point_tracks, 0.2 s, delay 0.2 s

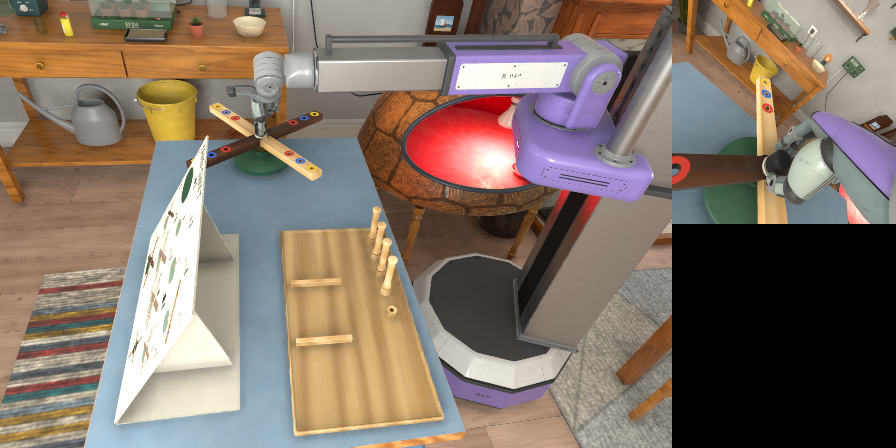R -201 -261 1196, -8 74 67, -22 -66 71, 33, tips 16 23 122, 24 71 124, 6 70 123, -8 28 66, -17 31 57. Camera 730, 8 -74 -67
0: (257.9, 82.7, 1.116)
1: (260.7, 130.5, 1.177)
2: (258.6, 120.4, 1.215)
3: (0.016, 0.023, 0.122)
4: (0.024, 0.071, 0.124)
5: (0.006, 0.070, 0.123)
6: (-0.008, 0.028, 0.066)
7: (-0.017, 0.031, 0.057)

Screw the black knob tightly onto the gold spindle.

0: (258.4, 83.0, 1.116)
1: (269.3, 128.7, 1.188)
2: (251.0, 122.7, 1.204)
3: (0.015, 0.022, 0.122)
4: (0.023, 0.074, 0.123)
5: (0.006, 0.073, 0.123)
6: (-0.008, 0.030, 0.074)
7: (-0.018, 0.031, 0.065)
